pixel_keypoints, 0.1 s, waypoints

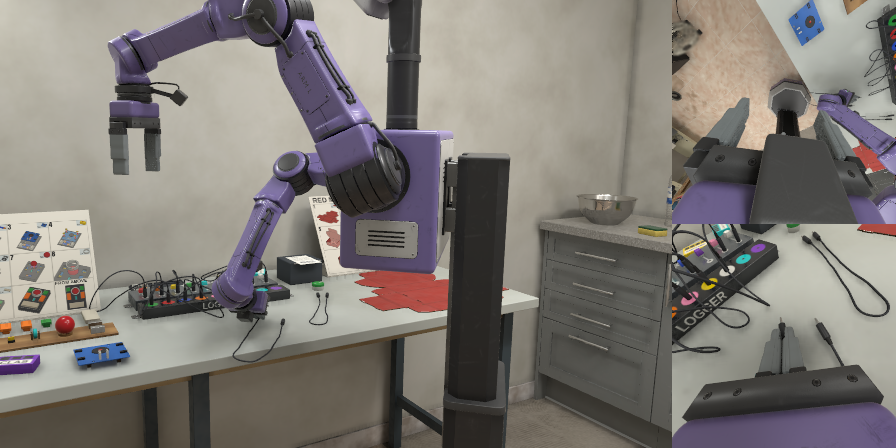R -199 232 1526, 18 41 89, 98 5 -21, 6. L -383 -110 1131, -1 99 16, 26 -15 95, 94. Base. Camera 503, 1 -99 -16

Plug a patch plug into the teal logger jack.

R413527533420571516427572516 L300319500 B500500500
